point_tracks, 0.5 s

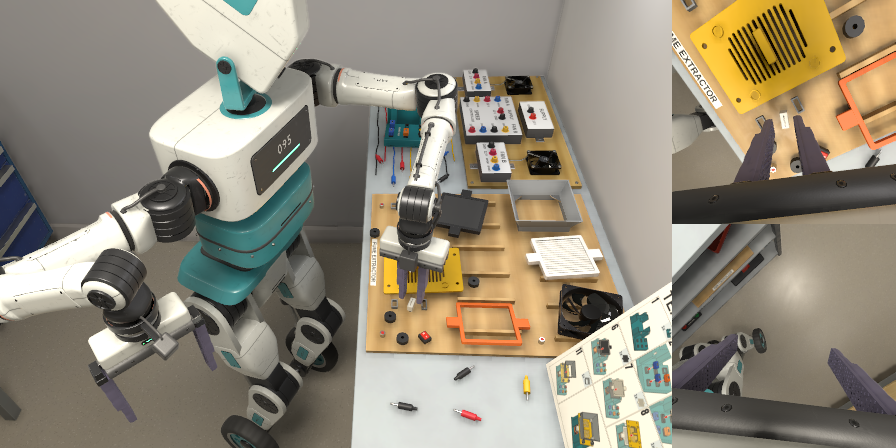R -260 254 863, 6 72 69, -79 46 -40, 128. L 163 150 1179, 6 72 69, 91 24 -33, 28. Base. Camera 993, -6 -72 -69
0: (146.9, 341.3, 0.780)
1: (211.3, 358.5, 0.893)
2: (125.2, 412.8, 0.833)
10: (412.7, 254.9, 1.096)
11: (421.4, 296.1, 1.171)
12: (400.1, 289.8, 1.187)
base: (0.000, 0.000, 0.000)

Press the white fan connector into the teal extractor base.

0: (147.2, 341.5, 0.780)
1: (211.5, 358.6, 0.893)
2: (125.4, 412.9, 0.833)
10: (412.6, 264.2, 1.116)
11: (421.1, 304.1, 1.191)
12: (400.2, 297.9, 1.207)
